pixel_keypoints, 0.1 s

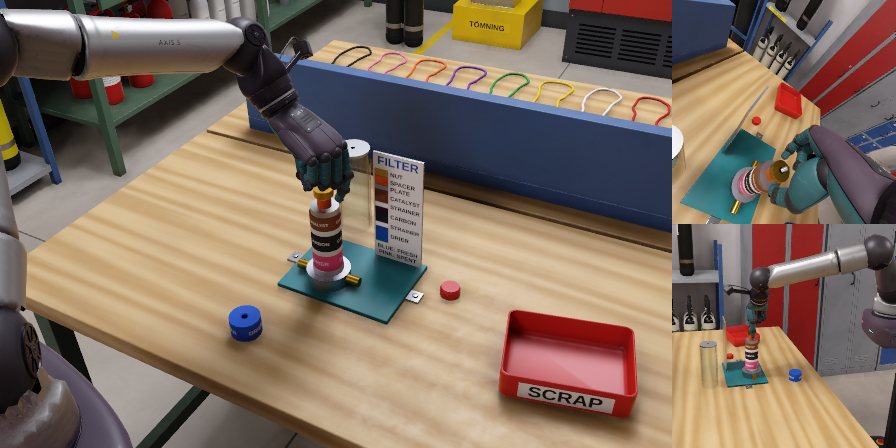R -18 -53 1066, 4 80 60, 83 31 -47, 24, tips 15 19 124, 15 75 126, 6 43 74, -10 40 66, -21 39 59. Base. Camera 762, -5 -81 -59

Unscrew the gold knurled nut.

R479339503481437506489456497t500506500i500494500m500500500r500500500l500500500 B500500500
